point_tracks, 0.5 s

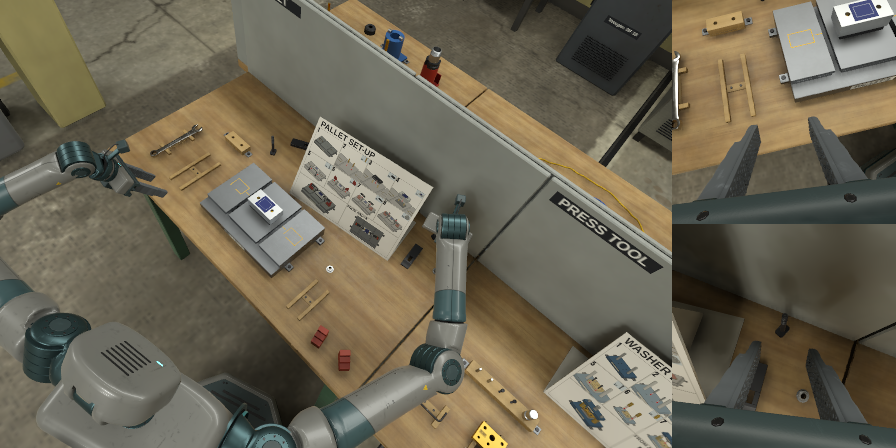R 329 28 1296, 14 7 99, 86 48 -16, 56. L -532 -115 1228, 32 14 94, 64 69 -32, 60. Base. Camera 1239, 10 -50 -86
0: (445.0, 230.0, 1.178)
1: (429.6, 226.2, 1.302)
2: (451.6, 238.1, 1.290)
10: (122.3, 173.8, 1.115)
11: (161.6, 193.2, 1.215)
12: (148.0, 175.3, 1.241)
base: (0.000, 0.000, 0.000)

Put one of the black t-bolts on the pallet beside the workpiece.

0: (448.3, 211.9, 1.230)
1: (436.3, 210.2, 1.355)
2: (456.3, 223.3, 1.338)
10: (122.2, 173.7, 1.116)
11: (161.5, 193.1, 1.216)
12: (147.9, 175.2, 1.241)
